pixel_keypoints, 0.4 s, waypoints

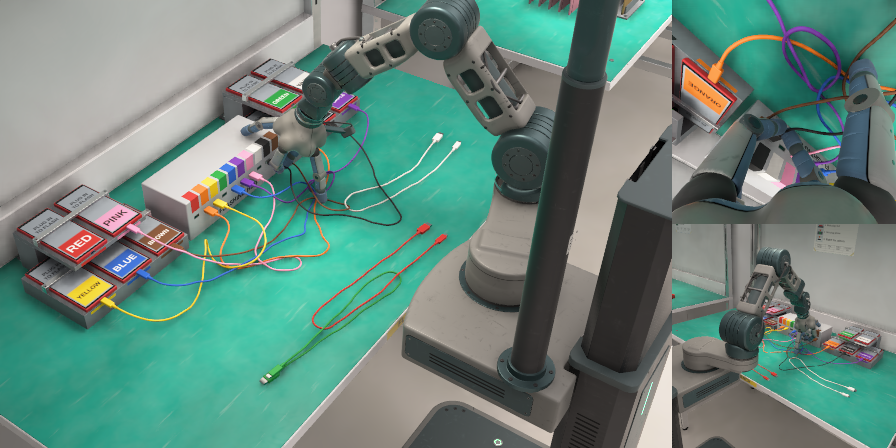R -111 -124 1926, -35 53 77, -57 53 -63, 0, tips 0 -8 157, 109 0 150, 0 8 158, -106 0 151. Base. Camera 1201, 0 -77 -64

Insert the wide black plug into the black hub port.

R458354504443402505436411503t500523485i493500504m500465474r506500503
